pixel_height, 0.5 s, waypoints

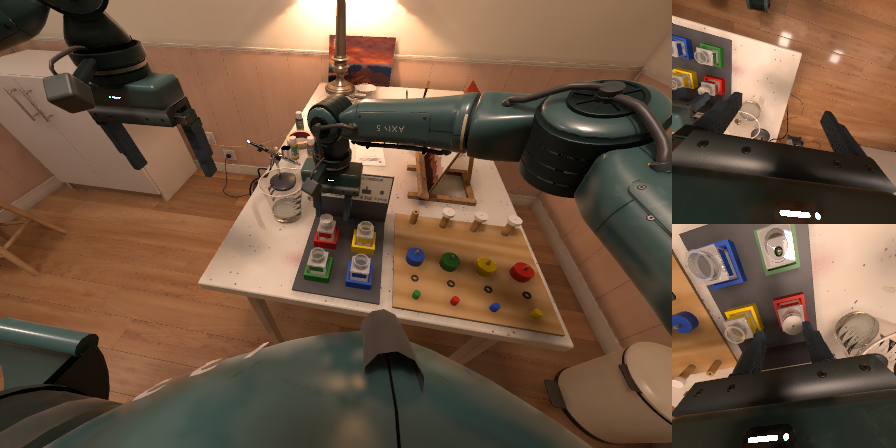R -7 389 388, 0 100 0, -99 0 17, 50. L -252 222 327, 0 100 0, -99 0 16, 110. Base. Camera 492, 0 74 67, 100 0 0

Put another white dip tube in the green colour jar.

R419208097500500499500 L172162270 B500500500
